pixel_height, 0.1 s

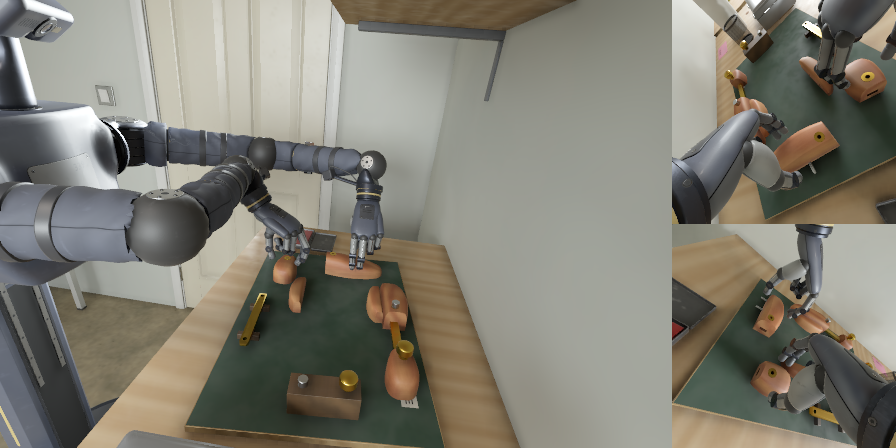R -88 393 668, 0 100 0, 98 0 -19, 50, tips 15 14 124, 24 79 126, 7 79 125, -10 40 66, -21 39 60. L 82 394 702, 1 99 17, 6 -17 98, 63, tips 15 -8 125, 23 -87 125, 6 -85 125, -10 -40 66, -21 -39 60. Base. Camera 461, 3 41 91, 100 -8 0

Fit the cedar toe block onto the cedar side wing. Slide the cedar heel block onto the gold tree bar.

R285261051500500500492t500504500i500495500m500495500r500500500l500500500 L354259049500500500481t500489500i500511500m501509500l500500500 B500500500
